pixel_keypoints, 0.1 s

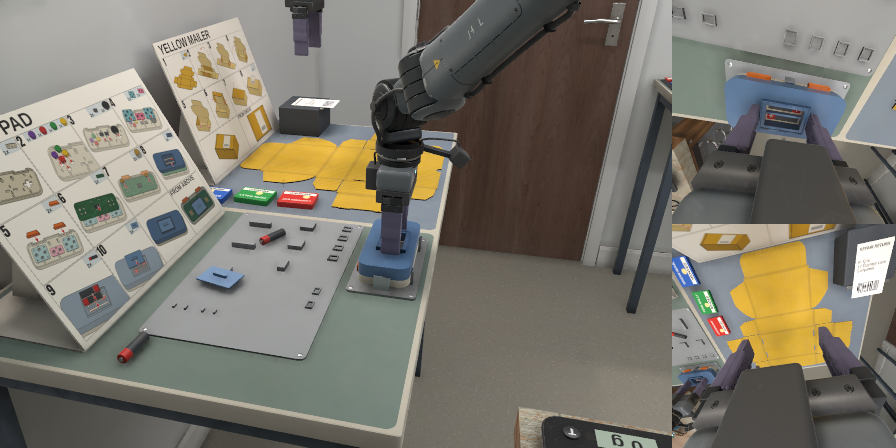R -60 -387 1241, 0 89 45, 24 -44 87, 94. L 91 17 896, -1 89 45, 24 -44 87, 68. Base. Camera 470, 0 -89 -45

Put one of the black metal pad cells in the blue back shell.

R471147500 L561406500562493505552536493
